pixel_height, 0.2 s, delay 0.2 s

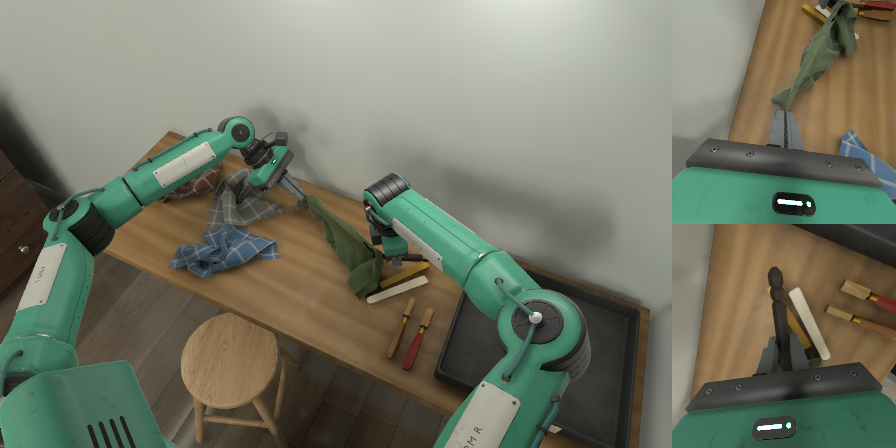R 135 858 549, 18 98 1, 7 0 -100, 18. L -87 853 723, 64 73 -24, -43 8 -90, 2. Base. Camera 927, 0 80 60, 100 0 0

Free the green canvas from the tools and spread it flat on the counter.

R397257072499521494482 L297191079501499501498 B500500500
